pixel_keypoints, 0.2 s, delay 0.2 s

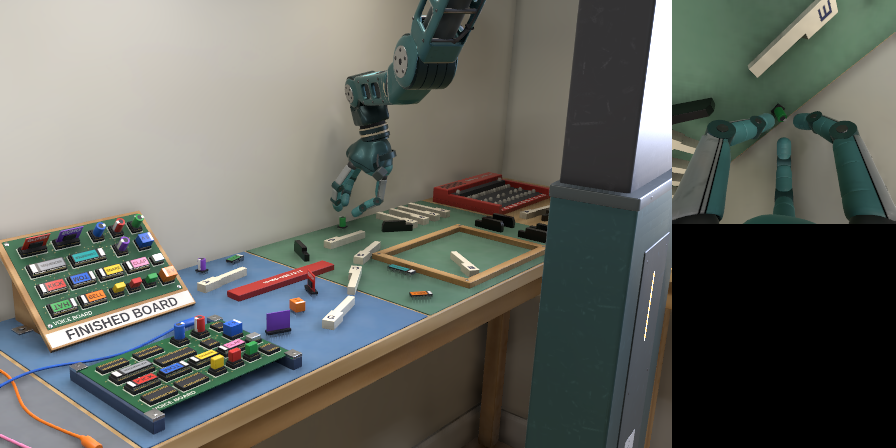R 23 -40 1604, -40 83 39, -85 -49 17, 27, tips 0 -22 152, 19 11 152, -19 11 152. Base. Camera 469, 2 -96 -28

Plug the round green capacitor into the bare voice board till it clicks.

R534400501520482501501466501t500501500i500500500m500500500 B500500500
